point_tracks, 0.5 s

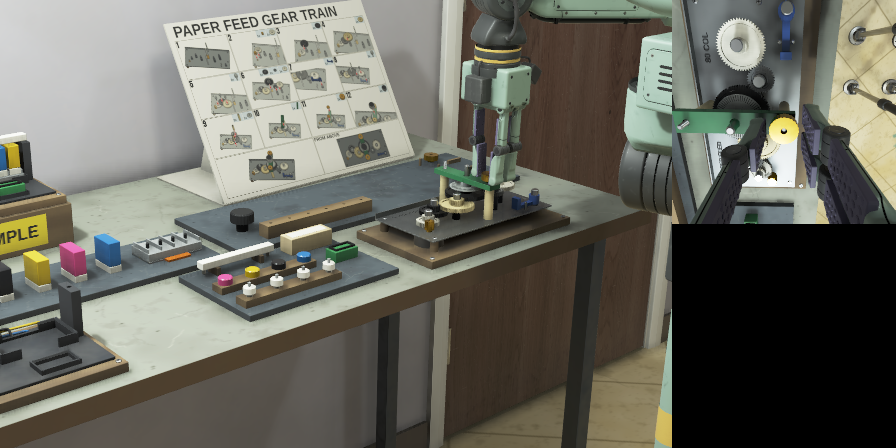R 220 -81 1590, -1 94 34, 65 26 -71, 31. Base. Camera 570, 1 -94 -34
0: (494.8, 82.5, 1.549)
1: (476.4, 161.5, 1.608)
2: (503.5, 169.8, 1.571)
base: (0.000, 0.000, 0.000)

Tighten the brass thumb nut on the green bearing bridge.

0: (495.3, 83.2, 1.550)
1: (472.6, 166.6, 1.588)
2: (508.0, 166.1, 1.592)
